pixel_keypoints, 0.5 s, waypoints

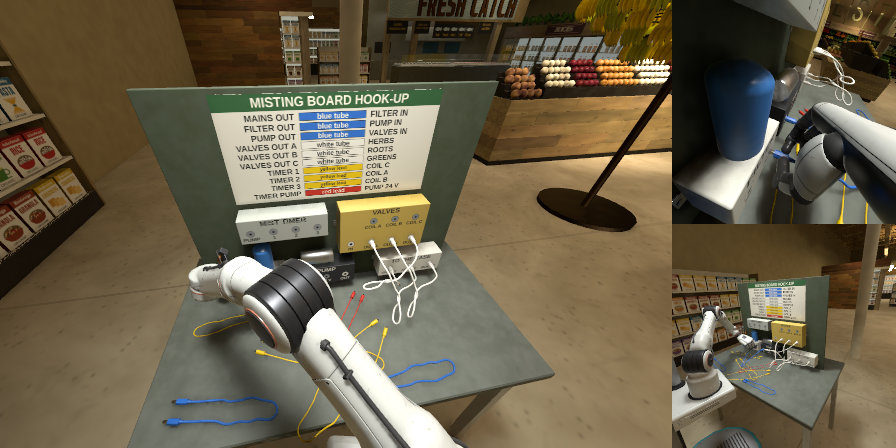R -212 244 894, 0 52 85, 97 -19 11, 0, tips 24 52 154, 26 80 156, 9 64 89, -14 61 80, -32 59 73. Base. Camera 1584, 0 -81 -59

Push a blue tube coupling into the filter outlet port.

R433576515439594513443593512t504521489i504480487m500499501r500500500l501500500 B500500500
